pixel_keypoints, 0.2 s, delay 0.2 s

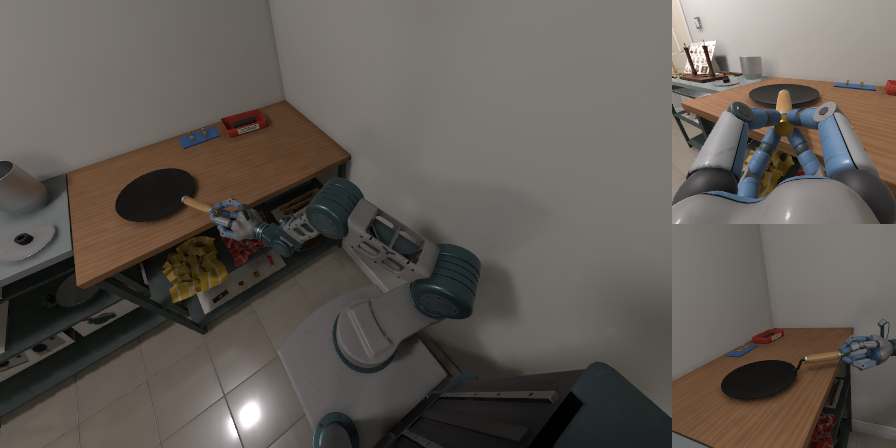R -386 -35 777, -91 -34 24, 29 -10 95, 19, tips 0 -18 156, 19 0 157, 0 19 157, -19 0 156. Base. Camera 661, 0 -59 -81

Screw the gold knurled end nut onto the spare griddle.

R412500500381479511384485490t500511495i478501487m500479488r520501489 B500500500
